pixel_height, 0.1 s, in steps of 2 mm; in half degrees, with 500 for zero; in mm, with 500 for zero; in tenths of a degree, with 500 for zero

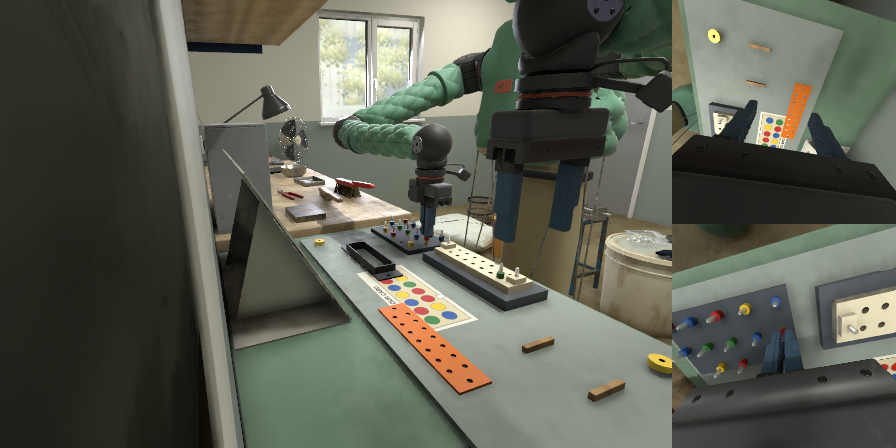R 215 274 805, 0 100 0, 36 0 -93, 5. L 215 121 366, 0 100 0, -93 0 -35, 72. Base. Camera 1193, -1 30 95, 100 3 0

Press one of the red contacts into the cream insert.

R427217475500500500495 L533223536 B500500500
